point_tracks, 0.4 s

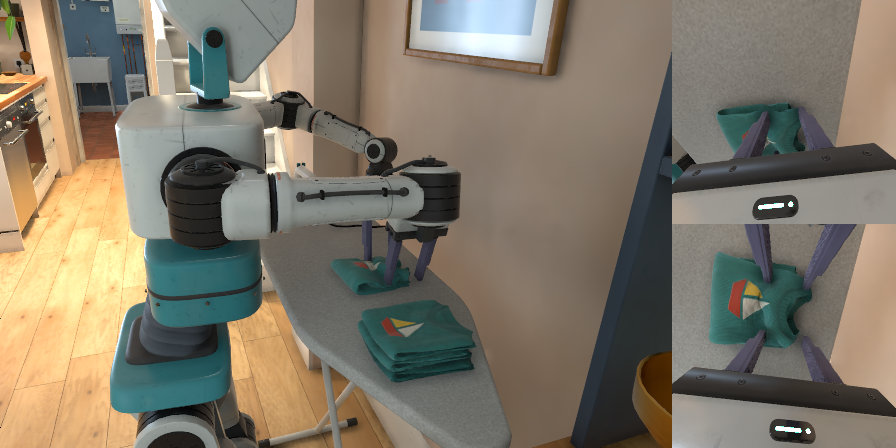R 155 119 1133, -14 85 52, 93 -7 37, 68. L 108 80 1222, 1 98 19, 93 -7 36, 54. Base. Camera 1434, 2 -93 -38
0: (414.8, 230.9, 1.071)
1: (385.8, 277.0, 1.117)
2: (419.8, 272.9, 1.149)
10: (379.5, 207.4, 1.199)
11: (392.3, 254.0, 1.235)
12: (365.4, 256.9, 1.208)
base: (0.000, 0.000, 0.000)

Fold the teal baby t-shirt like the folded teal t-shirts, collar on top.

0: (415.4, 219.6, 1.060)
1: (387.2, 266.5, 1.107)
2: (419.9, 262.5, 1.138)
10: (379.3, 197.5, 1.188)
11: (391.9, 244.7, 1.224)
12: (366.3, 247.6, 1.200)
